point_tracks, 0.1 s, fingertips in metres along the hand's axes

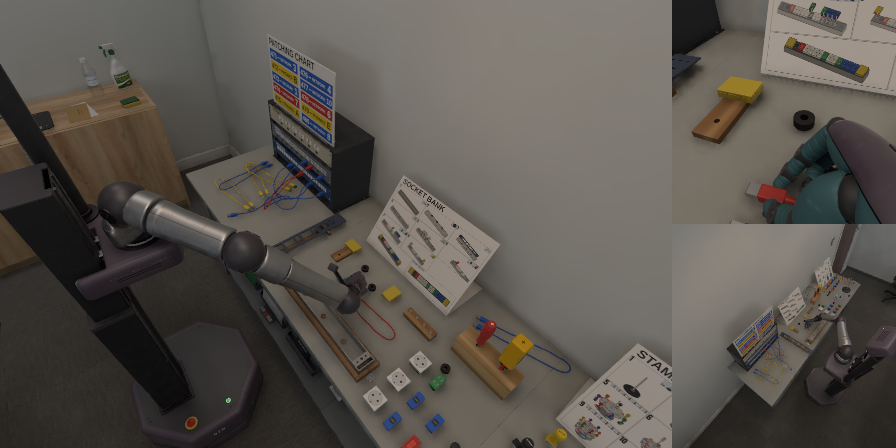R 30 208 1282, -41 23 89, 77 -43 47, 2, tips 16 33 124, 16 57 125, 6 43 72, -10 40 64, -21 39 58. Base. Camera 1842, 2 -71 -70
0: (359.1, 278.3, 1.176)
1: (341.1, 282.9, 1.277)
2: (345.8, 279.7, 1.287)
3 thumb: (0.016, 0.033, 0.124)
4 index: (0.016, 0.057, 0.125)
5 middle: (0.006, 0.043, 0.072)
6 ring: (-0.010, 0.040, 0.064)
7 little: (-0.021, 0.039, 0.058)
base: (0.000, 0.000, 0.000)

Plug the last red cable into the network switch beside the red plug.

0: (359.0, 278.4, 1.176)
1: (341.2, 282.8, 1.278)
2: (345.5, 279.9, 1.287)
3 thumb: (0.016, 0.049, 0.119)
4 index: (0.018, 0.043, 0.120)
5 middle: (0.006, 0.043, 0.069)
6 ring: (-0.010, 0.040, 0.061)
7 little: (-0.020, 0.039, 0.055)
